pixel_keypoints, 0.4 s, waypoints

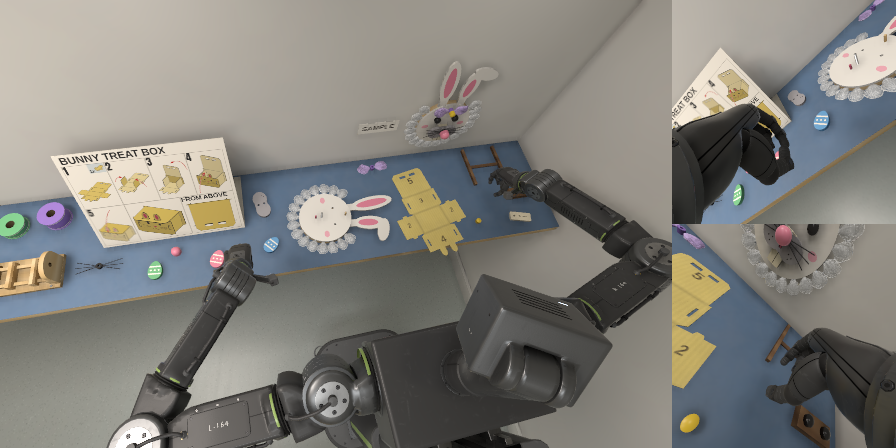R 515 -119 1111, -7 40 92, -21 -90 38, 21, tips 13 16 105, 12 63 106, 5 36 63, -8 34 55, -18 33 50. L -227 104 888, -7 40 91, 21 90 -38, 0, tips 14 -34 89, 17 -43 91, 6 -37 57, -8 -35 51, -18 -34 46. Base. Camera 1019, 7 -40 -91

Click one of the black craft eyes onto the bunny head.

R708408523688444522684433519t500500500i501499499m500500500r500500499l500500500 L404535500t501498500i500502500m500500500r500500499l500500499 B500500500
